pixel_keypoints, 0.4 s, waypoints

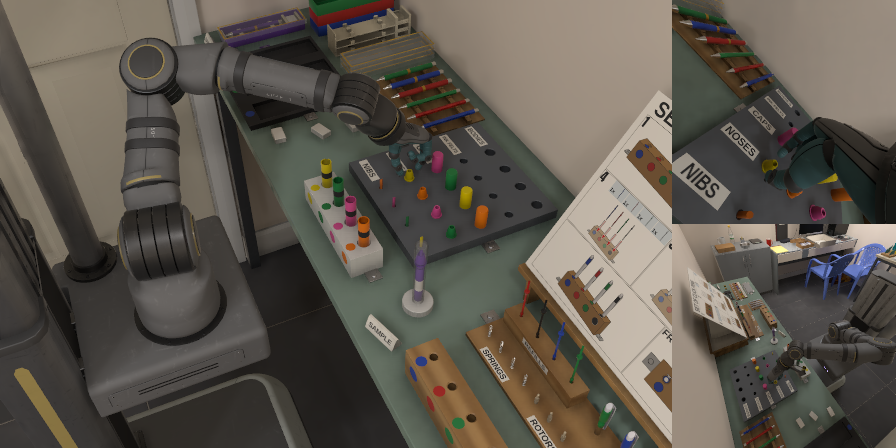R 128 -99 1258, 3 69 72, 92 -30 25, 12, tips 13 22 105, 13 57 106, 5 37 62. Base. Camera 872, -4 -69 -72

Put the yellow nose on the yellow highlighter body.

R575341508565425509579418507t500501500i501500500m500500500 B500500500
